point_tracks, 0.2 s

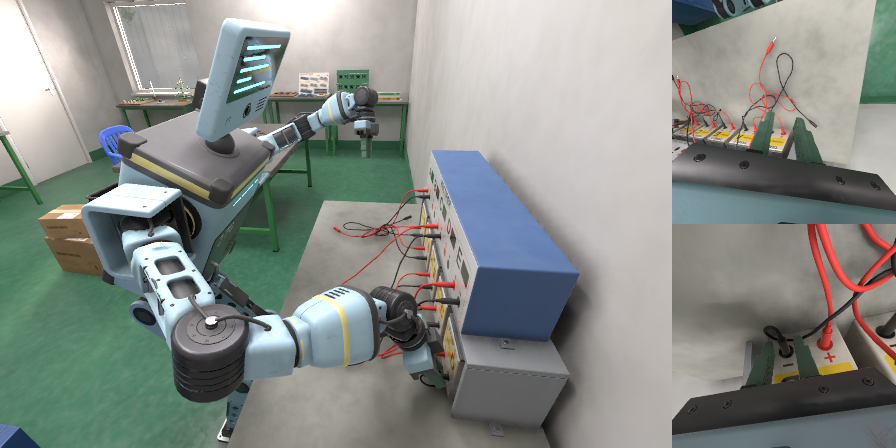R 212 312 646, 53 76 37, 13 -51 85, 28. L 117 -262 1178, 2 98 18, 50 -17 85, 28. Base. Camera 1444, -3 -86 -51
0: (411.4, 336.6, 0.601)
1: (438.5, 383.3, 0.625)
2: (435.0, 362.3, 0.666)
10: (365.4, 121.3, 1.156)
11: (368.2, 154.3, 1.198)
12: (362.9, 154.1, 1.157)
base: (0.000, 0.000, 0.000)

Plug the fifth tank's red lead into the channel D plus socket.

0: (411.1, 336.8, 0.601)
1: (438.4, 383.5, 0.626)
2: (435.0, 362.5, 0.666)
10: (365.5, 121.4, 1.156)
11: (368.3, 154.4, 1.198)
12: (363.0, 154.1, 1.157)
